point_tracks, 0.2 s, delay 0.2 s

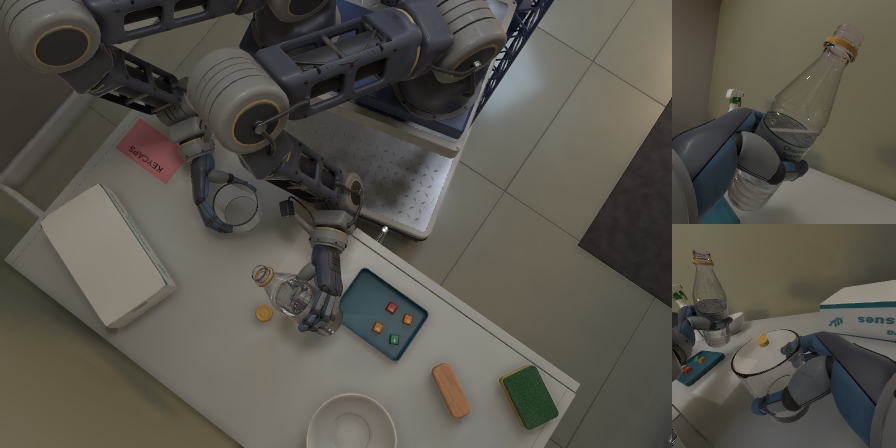R -178 -28 999, 80 53 29, -50 85 -18, 69, tips 12 -2 104, 18 80 105, 3 80 105, -10 78 102. L -65 143 897, -61 78 13, -52 -52 68, 42, tips 13 -15 104, 17 -73 107, 3 -66 105, -11 -69 102. Camera 1025, 1 -20 -98
0: (179.4, 171.1, 0.964)
1: (250.1, 187.2, 1.007)
2: (224.3, 228.4, 0.991)
3: (0.012, -0.002, 0.104)
4: (0.018, 0.080, 0.105)
5: (0.003, 0.080, 0.105)
6: (-0.010, 0.078, 0.102)
10: (340.3, 254.0, 0.882)
11: (286.5, 299.0, 0.918)
12: (304.4, 322.8, 0.876)
13: (0.013, -0.015, 0.104)
14: (0.017, -0.073, 0.107)
15: (0.003, -0.066, 0.105)
16: (-0.011, -0.069, 0.102)

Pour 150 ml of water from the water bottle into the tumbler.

0: (179.4, 171.1, 0.964)
1: (248.0, 190.7, 1.005)
2: (226.5, 224.9, 0.992)
3: (0.013, 0.030, 0.102)
4: (0.018, 0.063, 0.106)
5: (0.003, 0.071, 0.105)
6: (-0.010, 0.072, 0.103)
10: (333.1, 243.7, 0.884)
11: (282.1, 284.8, 0.932)
12: (287.2, 302.5, 0.893)
13: (0.014, -0.037, 0.099)
14: (0.017, -0.069, 0.108)
15: (0.004, -0.055, 0.102)
16: (-0.011, -0.064, 0.101)
